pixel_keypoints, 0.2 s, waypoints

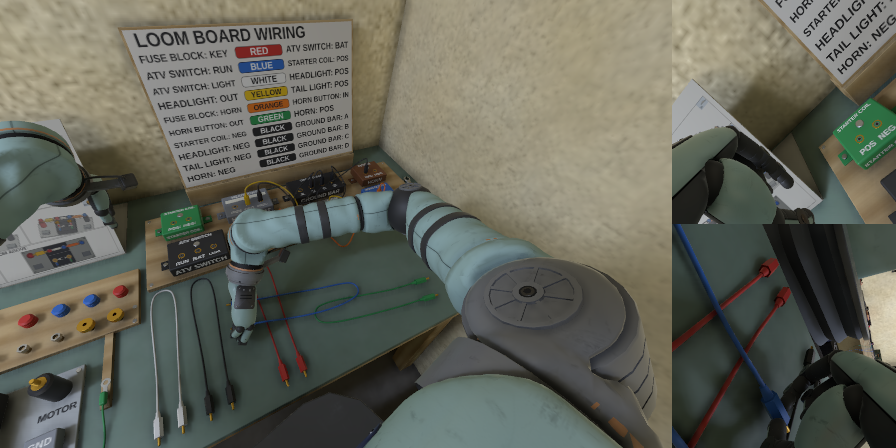R -195 207 529, -45 67 59, 23 72 -65, 2, tips 15 28 90, 16 48 91, 6 37 53. L -410 -13 491, -10 69 71, 56 63 -54, 12, tips 13 -22 104, 13 -57 105, 5 -36 62. Base. Head -38 43. Camera 546, 6 -68 -73

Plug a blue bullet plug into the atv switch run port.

R416606490400647488400660495t501503499i500497499m500501500 L236404499277495502275481496t500500500i500500500m500500500 B500500500 E500500
